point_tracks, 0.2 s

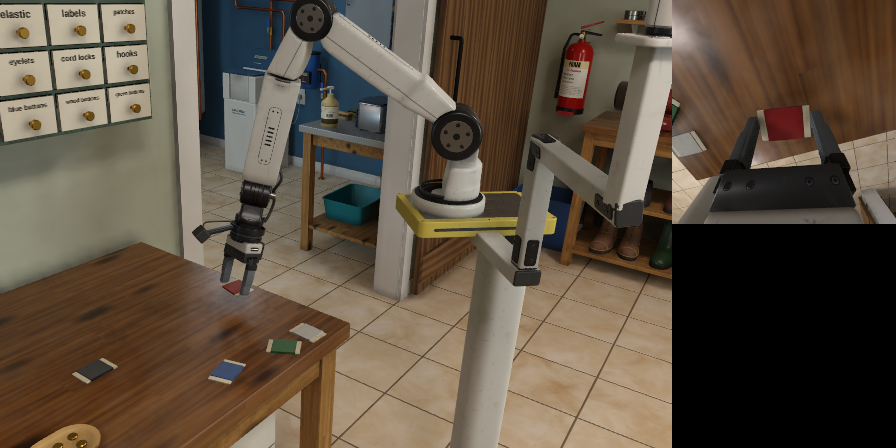R -202 118 1239, -24 95 18, -68 -30 67, 59. Camera 1401, 5 -93 -37
0: (247.2, 224.6, 1.218)
1: (245.7, 289.1, 1.213)
2: (223.2, 274.7, 1.266)

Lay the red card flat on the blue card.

0: (246.2, 228.4, 1.169)
1: (240.0, 294.3, 1.170)
2: (225.6, 279.0, 1.225)
